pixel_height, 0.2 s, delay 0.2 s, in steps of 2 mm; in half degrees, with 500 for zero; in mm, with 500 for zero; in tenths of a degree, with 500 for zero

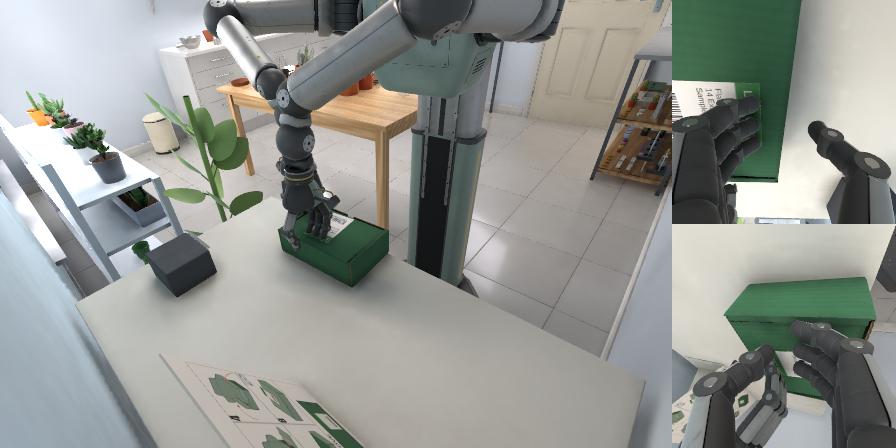R -125 484 756, 6 88 -46, 70 29 65, 17, tips 0 -18 144, 23 16 147, 0 16 146, -23 16 146. L -112 495 649, -4 100 -4, -62 -6 -78, 48, tips 0 34 145, 23 -32 146, 0 -32 146, -23 -31 146. Base. Camera 1386, -5 58 81, 100 9 0

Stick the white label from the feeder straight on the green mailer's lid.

R304208449500500499499t500500500i500518505m500500499r500501500 L314230441498500502493t500500500i500500501m500507500r500498501 B500500500
